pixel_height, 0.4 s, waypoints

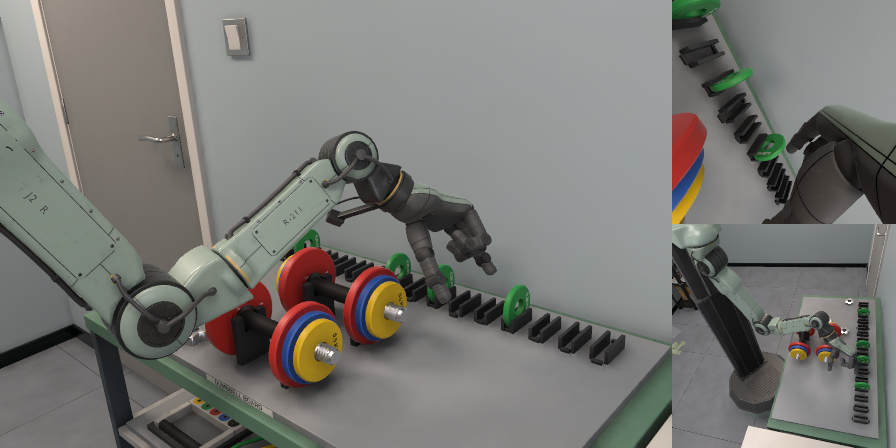R 164 426 920, 39 83 -40, 70 1 71, 70, tips 19 -4 149, 20 117 150, 8 53 90, -13 48 80. Base. Camera 554, -3 33 94, 100 8 0

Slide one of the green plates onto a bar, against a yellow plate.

R505271114478499477501t500499500i500501500m500500500r500500500 B500500500
